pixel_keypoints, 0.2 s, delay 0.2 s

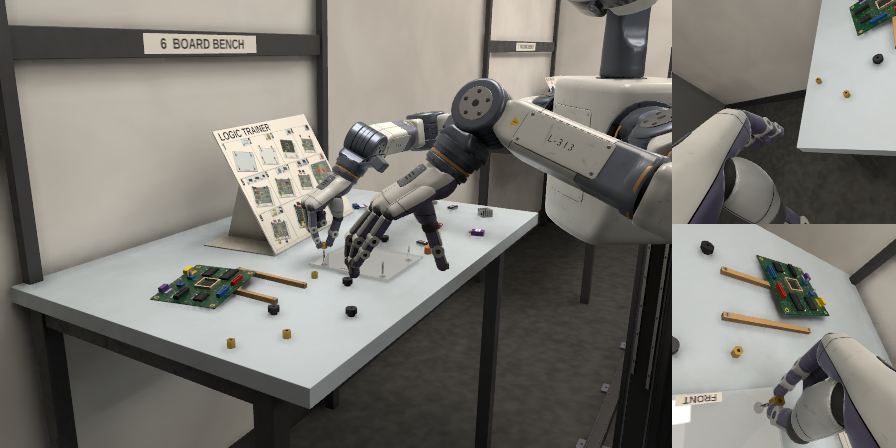R -27 36 1292, 1 96 27, -91 12 -39, 1, tips 15 34 124, 16 56 126, 6 45 62, -10 43 56, -22 41 51. L 82 52 828, 1 96 27, 100 -2 3, 96, tips 15 12 123, 21 -106 124, 4 -106 125, -13 -107 122, -28 -104 102. Base. Camera 433, 0 -96 -27

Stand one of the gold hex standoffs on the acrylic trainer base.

R485447501490530500484531502t501511497i502488496m500500500r500500500l501499501 L562424500 B500500500
